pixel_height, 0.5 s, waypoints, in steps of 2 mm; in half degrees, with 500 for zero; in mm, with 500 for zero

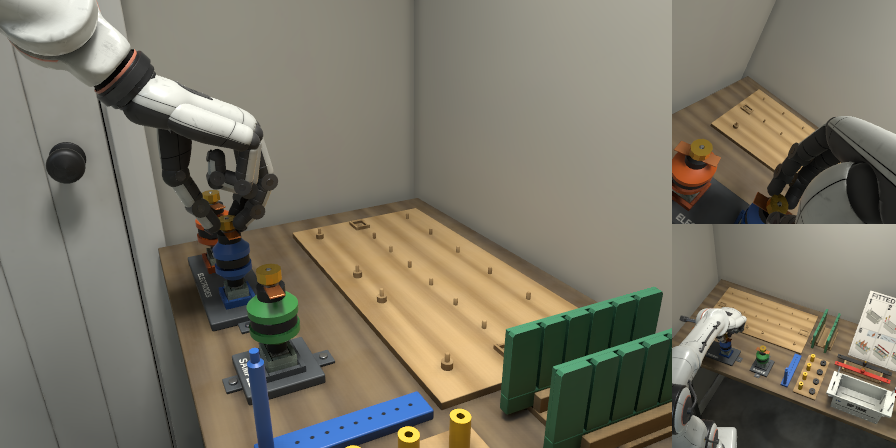R -156 244 644, 1 100 8, 89 -5 45, 13, tips 19 50 175, 35 86 177, 8 84 177, -15 61 80, -31 60 72. Camera 1228, -2 38 93, 100 5 0

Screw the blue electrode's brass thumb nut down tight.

R223214493500488500499t499499500i501501500m500501500r500500500l501500500
